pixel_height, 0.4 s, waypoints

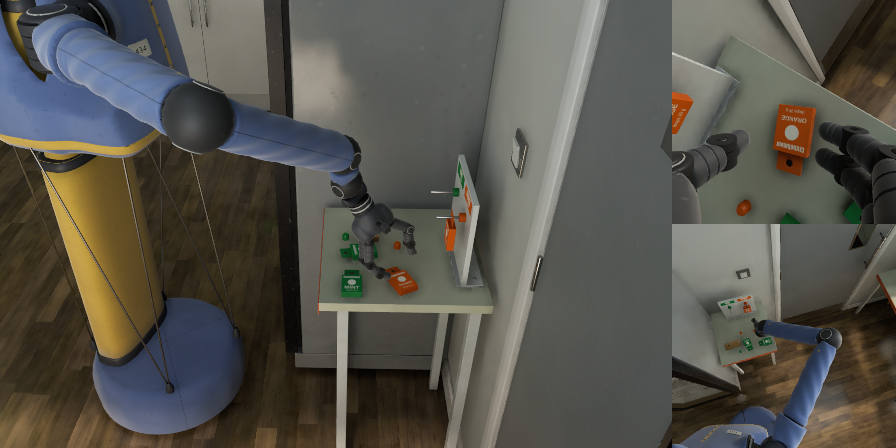R 159 990 1230, 50 87 -4, -78 42 -46, 69, tips 0 -47 177, 15 45 178, -15 45 178. Base. Camera 1073, 0 58 81, 100 0 0

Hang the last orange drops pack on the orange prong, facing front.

R401265059504502552499i500500500m500500500 B500500500
